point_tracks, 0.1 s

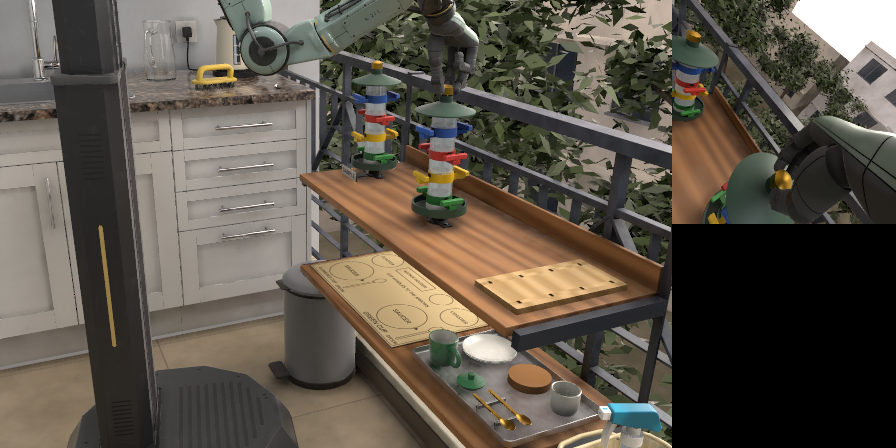R 237 -296 1505, -2 93 35, 69 -25 68, 21, tips 19 36 148, 30 76 149, 8 77 149, -14 49 73. Base. Camera 570, 1 -93 -36
0: (449.2, 27.8, 1.462)
1: (439.4, 86.5, 1.491)
2: (450.6, 84.4, 1.519)
3: (0.019, 0.036, 0.148)
4: (0.030, 0.076, 0.149)
5: (0.008, 0.077, 0.149)
6: (-0.014, 0.049, 0.073)
base: (0.000, 0.000, 0.000)

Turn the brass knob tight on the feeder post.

0: (449.3, 27.8, 1.463)
1: (440.1, 85.8, 1.500)
2: (450.0, 85.0, 1.511)
3: (0.021, 0.051, 0.143)
4: (0.029, 0.068, 0.147)
5: (0.007, 0.068, 0.146)
6: (-0.014, 0.050, 0.070)
